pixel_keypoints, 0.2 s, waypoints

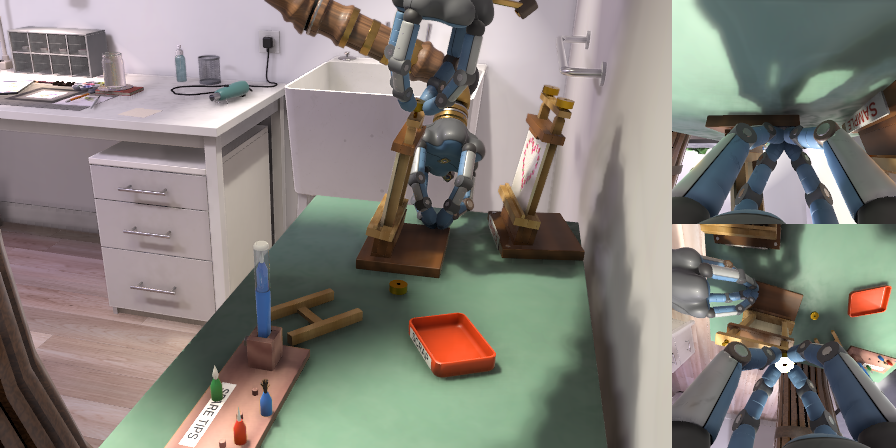R 114 -172 939, -19 89 42, -68 19 -71, 20, tips 0 -18 178, 20 0 178, 0 21 178, -19 0 179. L 165 -9 1118, -18 90 -40, 80 37 47, 4, tips 0 11 175, 10 -1 176, 0 -12 177, -11 0 177. Camera 1283, 1 -92 -39

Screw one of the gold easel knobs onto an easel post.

R603181501586312495576314506t500507497i490500495m499491495r511498494 L607398500603495499594489501t500499500i495501497m501509496r507500496
